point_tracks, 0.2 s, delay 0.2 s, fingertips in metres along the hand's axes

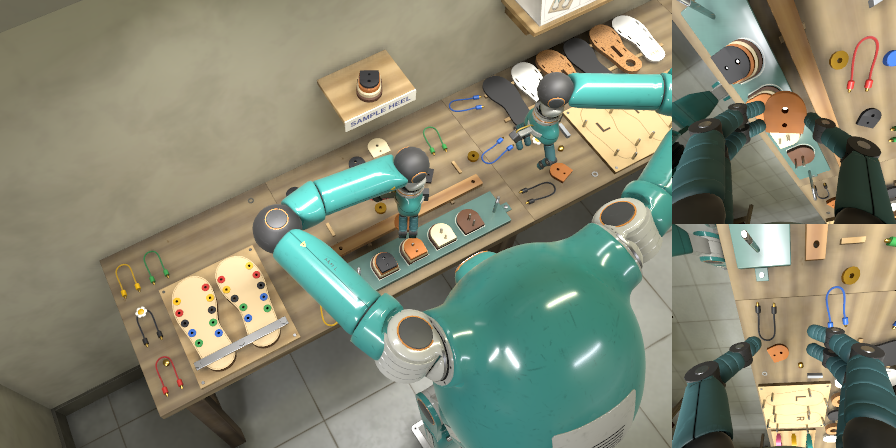R 464 -167 1567, 6 46 89, -46 -77 43, 50, tips 0 -34 145, 12 33 147, -12 33 146. L 164 -9 1529, 6 46 88, 4 -89 46, 42, tips 0 31 145, 12 -28 146, -12 -28 147. Base. Camera 1475, -6 -47 -88
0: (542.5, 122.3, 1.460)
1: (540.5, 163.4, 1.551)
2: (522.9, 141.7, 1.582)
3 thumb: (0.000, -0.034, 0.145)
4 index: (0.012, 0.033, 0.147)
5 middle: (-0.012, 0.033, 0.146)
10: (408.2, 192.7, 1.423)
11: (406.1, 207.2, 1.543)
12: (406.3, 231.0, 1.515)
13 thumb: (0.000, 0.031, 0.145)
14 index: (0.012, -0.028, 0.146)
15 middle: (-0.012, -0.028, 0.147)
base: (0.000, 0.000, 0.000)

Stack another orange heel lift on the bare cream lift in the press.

0: (542.5, 122.3, 1.460)
1: (540.6, 163.5, 1.551)
2: (522.9, 141.6, 1.582)
3 thumb: (0.000, -0.035, 0.146)
4 index: (0.012, 0.034, 0.147)
5 middle: (-0.012, 0.034, 0.147)
10: (440.5, 197.7, 1.422)
11: (441.6, 216.4, 1.536)
12: (429.9, 231.0, 1.520)
13 thumb: (0.000, 0.021, 0.143)
14 index: (0.012, -0.020, 0.144)
15 middle: (-0.012, -0.019, 0.145)
